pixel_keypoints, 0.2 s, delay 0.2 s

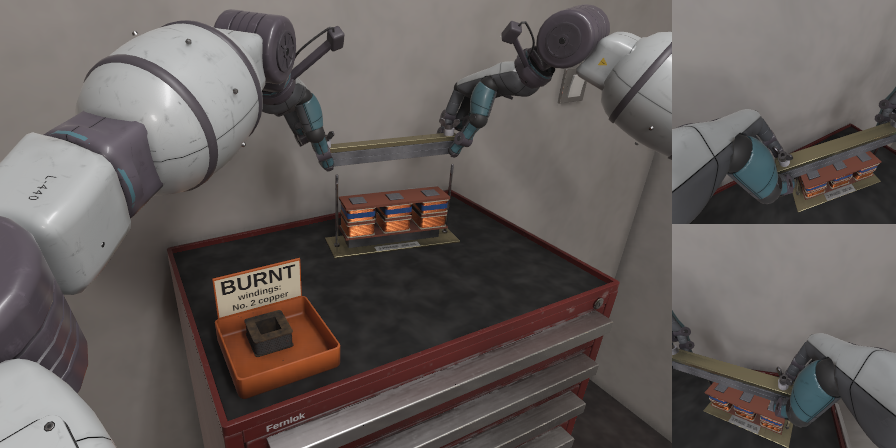R 210 -149 852, -42 85 33, -26 -46 85, 10, tips 21 38 153, 23 79 155, 8 56 79. L -22 -117 797, 41 75 52, 26 45 -86, 10, tips 21 -37 153, 23 -79 154, 9 -56 79. Camera 455, 0 -89 -45

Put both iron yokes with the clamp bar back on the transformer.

R651295536621386542616382531t503526491i504476491m500499501 L465312547496404549493398538t504475492i504524491m500500501
